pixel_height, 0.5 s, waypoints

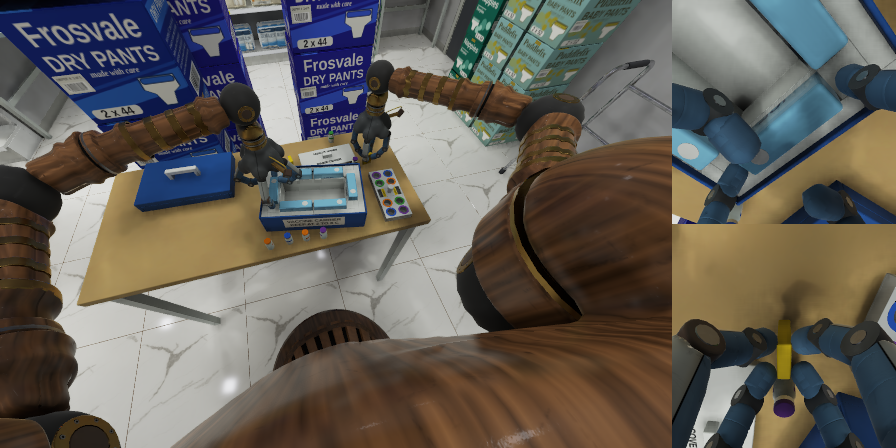R 126 625 682, 0 100 0, -34 0 -94, 23, tips 0 -21 179, 22 0 179, 0 22 179, -23 0 179. L -205 572 468, 0 100 1, 8 1 -100, 109, tips 0 66 178, 34 0 132, 0 -62 179, -34 0 132. Base. Camera 673, 0 87 50, 100 0 0

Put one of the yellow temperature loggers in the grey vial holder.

R367153048500500500481t500507498i491500497m500492497r509500497 L272187099499500500499t500500500i500500500m500501500r500501500 B500500500
